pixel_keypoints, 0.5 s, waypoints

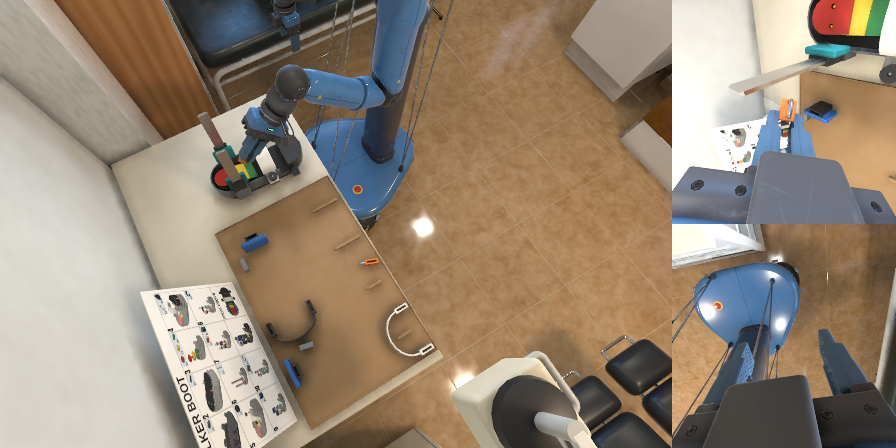R -156 -631 1311, 1 34 94, -50 -81 30, 72. L -223 -176 967, -57 61 55, 74 8 67, 13. Base. Camera 1121, -1 -34 -94

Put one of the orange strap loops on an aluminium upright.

R449179500460238500448211500 L419301490396361471389352489 B500500500
